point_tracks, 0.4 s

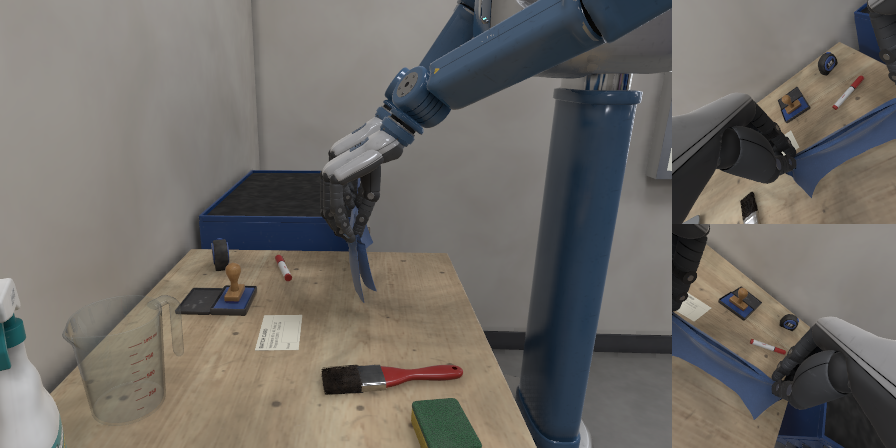R 42 -57 1140, 2 96 29, -100 1 3, 0, tips 21 55 177, 30 74 179, 6 71 179, -18 70 173, -39 73 155. L 30 10 928, 1 95 30, 100 -1 -2, 0, tips 22 -57 177, 30 -75 179, 5 -71 178, -18 -70 173, -39 -73 155. Camera 462, 0 -95 -30
0: (352.3, 148.3, 1.105)
1: (357.0, 199.0, 1.140)
2: (348.5, 199.1, 1.140)
3: (0.021, 0.055, 0.177)
4: (0.030, 0.074, 0.179)
5: (0.006, 0.071, 0.179)
6: (-0.018, 0.070, 0.173)
7: (-0.039, 0.073, 0.155)
10: (350.4, 166.6, 0.892)
11: (355.9, 228.2, 0.928)
12: (345.5, 228.3, 0.928)
13: (0.022, -0.057, 0.177)
14: (0.030, -0.075, 0.179)
15: (0.005, -0.071, 0.178)
16: (-0.018, -0.070, 0.173)
17: (-0.039, -0.073, 0.155)

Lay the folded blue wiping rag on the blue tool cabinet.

0: (353.9, 133.8, 1.122)
1: (359.0, 184.2, 1.157)
2: (350.5, 184.4, 1.157)
3: (0.023, 0.075, 0.170)
4: (0.029, 0.061, 0.174)
5: (0.006, 0.065, 0.175)
6: (-0.018, 0.071, 0.173)
7: (-0.039, 0.074, 0.155)
10: (352.7, 148.5, 0.908)
11: (358.7, 209.7, 0.943)
12: (348.4, 209.9, 0.944)
13: (0.023, -0.076, 0.171)
14: (0.029, -0.060, 0.174)
15: (0.006, -0.065, 0.175)
16: (-0.018, -0.071, 0.173)
17: (-0.039, -0.074, 0.155)
